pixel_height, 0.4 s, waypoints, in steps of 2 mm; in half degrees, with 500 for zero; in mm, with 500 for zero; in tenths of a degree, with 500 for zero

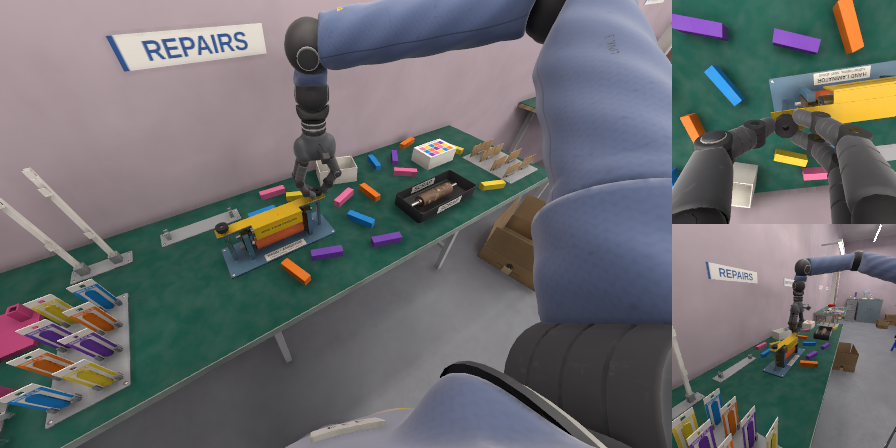R -56 455 601, -1 100 0, -94 -1 -34, 19, tips 0 -21 176, 15 20 177, -15 20 177. Base. Camera 1370, 0 71 71, 100 0 0

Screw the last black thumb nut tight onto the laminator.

R316188457500584500486t500520492i500487495m500485495 B500500500
